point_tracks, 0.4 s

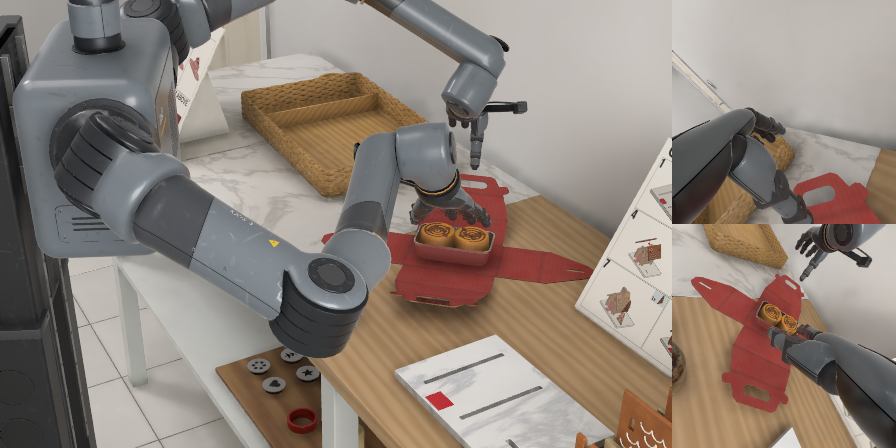R 152 45 1522, -3 93 37, 48 -31 82, 48, tips 71 87 86, 34 146 92, 6 156 97, -22 147 93. L 254 -153 1875, 8 72 69, -4 70 -72, 96, tips 17 13 122, 29 -106 123, 6 -107 124, -18 -107 121. Base. Camera 902, -1 -87 -48
0: (441.5, 177.6, 1.478)
1: (427.2, 260.6, 1.494)
2: (444.9, 245.5, 1.550)
3: (0.071, 0.087, 0.086)
4: (0.034, 0.146, 0.092)
5: (0.006, 0.156, 0.097)
6: (-0.022, 0.147, 0.093)
10: (472.9, 88.1, 1.792)
11: (474.0, 160.8, 1.834)
12: (470.2, 120.9, 1.917)
13: (0.017, 0.013, 0.122)
14: (0.029, -0.106, 0.123)
15: (0.006, -0.107, 0.124)
16: (-0.018, -0.107, 0.121)
base: (0.000, 0.000, 0.000)

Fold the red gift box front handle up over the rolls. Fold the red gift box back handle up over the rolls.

0: (433.6, 184.9, 1.466)
1: (418.8, 269.3, 1.473)
2: (435.1, 256.1, 1.532)
6: (-0.022, 0.147, 0.094)
10: (474.2, 85.2, 1.805)
11: (474.6, 159.3, 1.831)
12: (471.0, 125.8, 1.923)
13: (0.016, 0.013, 0.122)
14: (0.029, -0.107, 0.123)
15: (0.006, -0.106, 0.125)
